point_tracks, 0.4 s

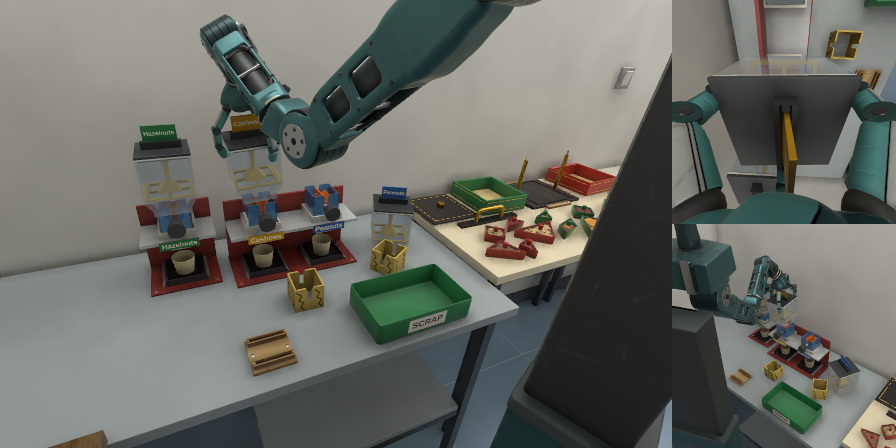R -198 -176 841, -2 84 55, -12 54 -83, 116, tips 0 -70 152, 61 35 153, -51 29 153. Base. Camera 611, 4 -87 -49
0: (242.8, 93.0, 0.775)
1: (257.7, 136.5, 0.898)
2: (239.3, 158.4, 0.785)
3: (0.000, -0.070, 0.152)
4: (0.061, 0.035, 0.153)
5: (-0.051, 0.029, 0.153)
base: (0.000, 0.000, 0.000)

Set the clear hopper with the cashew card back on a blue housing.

0: (243.6, 96.4, 0.779)
1: (257.4, 140.2, 0.895)
2: (241.2, 160.1, 0.794)
3: (0.000, -0.052, 0.154)
4: (0.026, 0.026, 0.153)
5: (-0.022, 0.020, 0.149)
